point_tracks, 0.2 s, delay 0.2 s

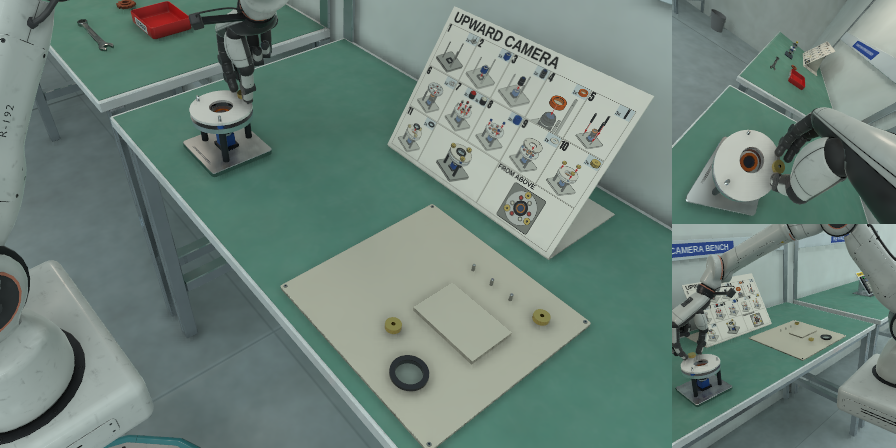R -187 -273 1176, 1 73 68, -42 -61 67, 29, tips 21 41 176, 34 91 178, 9 92 178, -14 57 94, -30 55 84. Camera 720, 0 -73 -68
0: (234.0, 29.3, 1.094)
1: (245.7, 92.3, 1.160)
2: (238.0, 81.0, 1.192)
3: (0.021, 0.041, 0.176)
4: (0.034, 0.091, 0.178)
5: (0.009, 0.092, 0.178)
6: (-0.014, 0.057, 0.094)
7: (-0.030, 0.055, 0.084)

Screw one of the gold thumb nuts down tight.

0: (234.7, 29.6, 1.094)
1: (245.8, 92.5, 1.160)
2: (238.5, 81.7, 1.191)
3: (0.021, 0.043, 0.176)
4: (0.034, 0.090, 0.178)
5: (0.009, 0.090, 0.178)
6: (-0.014, 0.057, 0.093)
7: (-0.030, 0.056, 0.084)
